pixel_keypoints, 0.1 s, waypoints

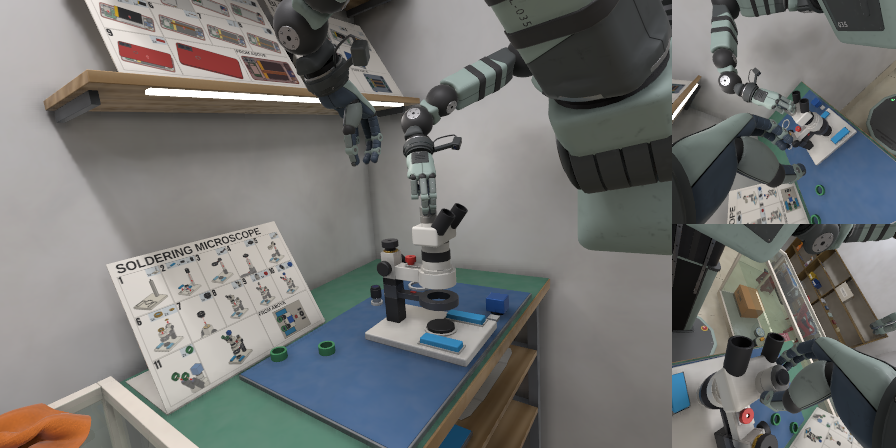R 190 -34 776, 10 98 18, -21 20 -96, 39, tips 12 14 105, 20 65 106, 6 66 106, -8 34 55. L 42 -104 585, 11 98 18, -58 21 -79, 30, tips 12 -18 105, 20 -60 105, 5 -61 105, -9 -34 55. Base. Camera 420, -11 -98 -18

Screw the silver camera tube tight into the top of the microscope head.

R587387499590471495591477505t500505500i500494500m500495500r500500500 L518278500516401497535397503t500500500i500500500m500500500r500500500 B500500500
